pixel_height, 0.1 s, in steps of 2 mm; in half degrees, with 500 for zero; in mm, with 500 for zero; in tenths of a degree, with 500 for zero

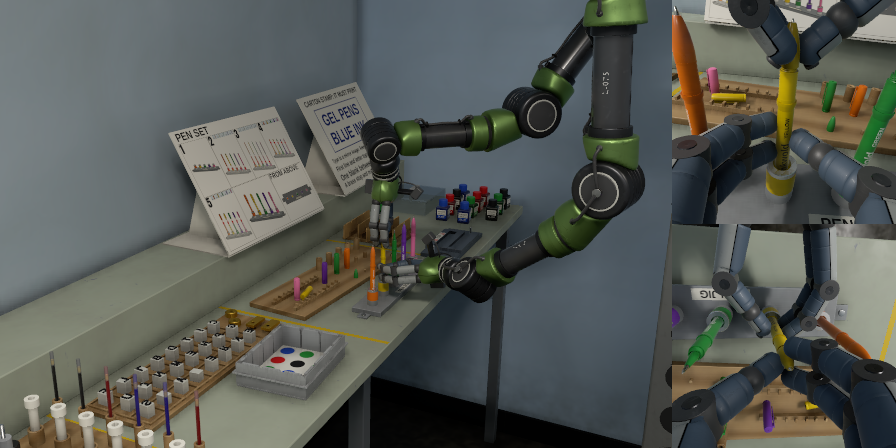R 100 553 1638, -6 99 -14, -32 -15 -93, 0, tips 0 -9 145, 12 9 146, -12 5 146. L 111 621 1632, -88 17 44, 45 0 89, 7, tips 0 12 145, 12 -12 146, -12 -11 147. Base. Camera 1545, 0 30 95, 100 0 0

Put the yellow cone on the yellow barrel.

R383239495486570509500t500503499i500497499m500500500 L386268462500500500493t500497499i500504498m500504499
